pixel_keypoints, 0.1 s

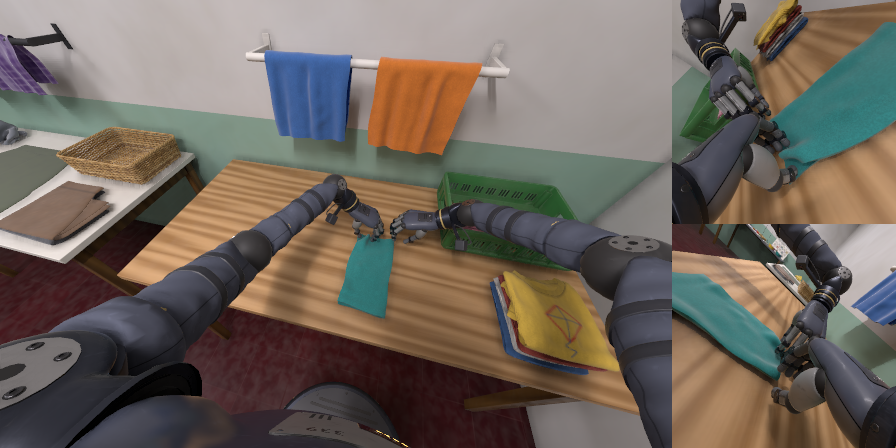R 215 49 743, -25 54 80, -93 -37 -4, 24, tips 15 27 124, 21 66 125, 4 66 125, -13 67 122, -27 69 109. L 105 43 777, 7 63 77, -96 -18 23, 31, tips 15 -24 124, 21 -69 125, 4 -70 125, -12 -71 122, -28 -72 109. Base. Head 14 48. Camera 626, 0 -67 -74

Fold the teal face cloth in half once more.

R583490500568523500558518500t500501500i500500501m501500500r500500500l500500500 L531483501523516500534519503t500495500i500502500m500501500r500506500l500505500 B500500500 E499500
